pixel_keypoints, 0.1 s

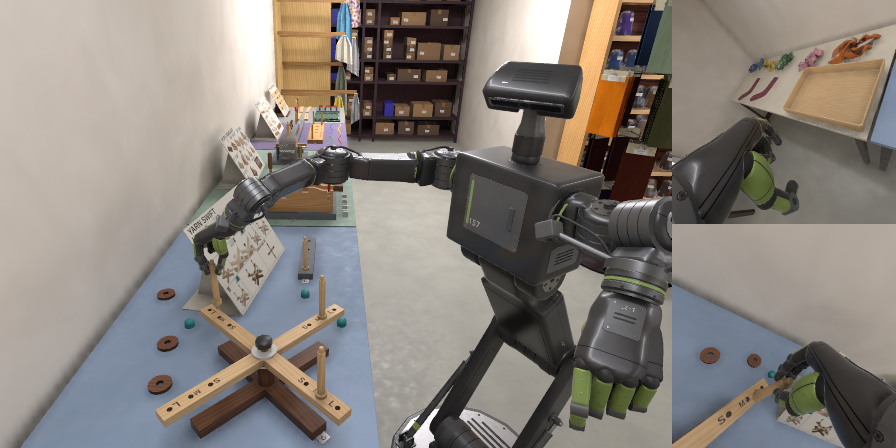R -292 107 1025, -4 91 42, -96 -15 23, 8, tips 15 35 124, 24 58 125, 6 57 125, -11 43 56, -22 42 51. L 287 212 506, -2 91 42, 57 -34 75, 38, tips 15 -11 114, 15 -83 115, 6 -43 74, -10 -40 66, -21 -39 59. Base. Camera 772, 1 -91 -42

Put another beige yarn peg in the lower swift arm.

R373501500381570501374568499t501511497i499496499m500495497r500500500l501499501 L770643500744743503737793496t500500500i500500500m500500499r500501500l500500500 B500500500
